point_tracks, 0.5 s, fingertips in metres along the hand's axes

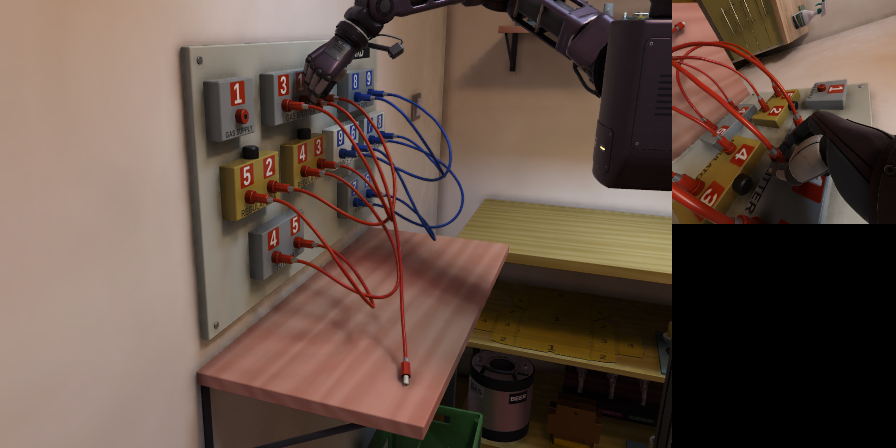R -36 -231 1170, -40 67 63, -49 43 -76, 6, tips 13 26 105, 14 52 105, 6 38 53, -9 36 47, -18 35 43. Base. Camera 547, 0 -95 -30
0: (342.2, 44.7, 1.095)
1: (319.5, 97.1, 1.180)
2: (312.3, 101.0, 1.160)
3 thumb: (0.013, 0.026, 0.105)
4 index: (0.014, 0.052, 0.105)
5 middle: (0.006, 0.038, 0.053)
6 ring: (-0.009, 0.036, 0.047)
7 little: (-0.018, 0.035, 0.043)
base: (0.000, 0.000, 0.000)

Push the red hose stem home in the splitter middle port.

0: (353.5, 45.6, 1.086)
1: (330.3, 98.2, 1.173)
2: (322.6, 102.4, 1.152)
3 thumb: (0.013, 0.025, 0.104)
4 index: (0.014, 0.053, 0.105)
5 middle: (0.006, 0.037, 0.056)
6 ring: (-0.009, 0.035, 0.049)
7 little: (-0.018, 0.034, 0.043)
